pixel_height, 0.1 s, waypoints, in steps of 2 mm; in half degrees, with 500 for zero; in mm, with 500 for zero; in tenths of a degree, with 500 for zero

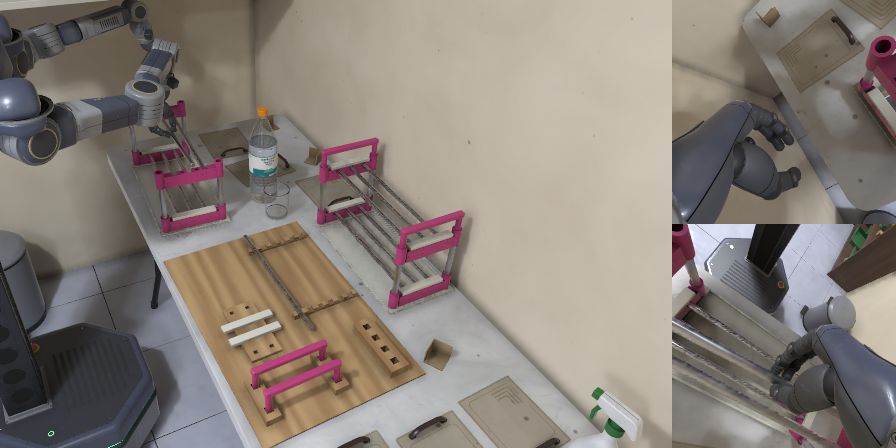R -452 901 1606, 37 91 18, -81 41 -41, 9, tips 15 35 125, 24 58 126, 7 59 125, -10 43 55, -22 42 51. L -586 895 1944, -35 91 -20, -79 -41 -46, 28, tips 15 -25 124, 24 -68 125, 7 -68 126, -10 -40 66, -21 -40 59. Base. Camera 1868, 4 61 79, 100 -6 0

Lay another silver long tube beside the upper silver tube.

R168129484500501500491t502510497i499494498m500497499r500500500l500500500 L150079487500500500501t500501500i500500500m500501500r500499499l499500500 B500501500
